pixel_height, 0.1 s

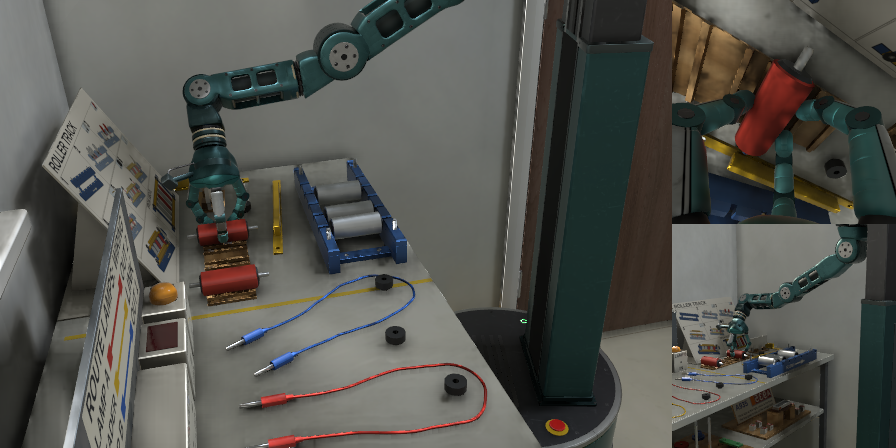R -246 569 1105, 0 100 0, -21 0 98, 38, tips 0 -39 153, 18 11 148, -19 11 148. Base. Camera 603, -2 46 89, 100 5 0

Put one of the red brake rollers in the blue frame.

R220223037500500500485t500521494i491495496m508495496
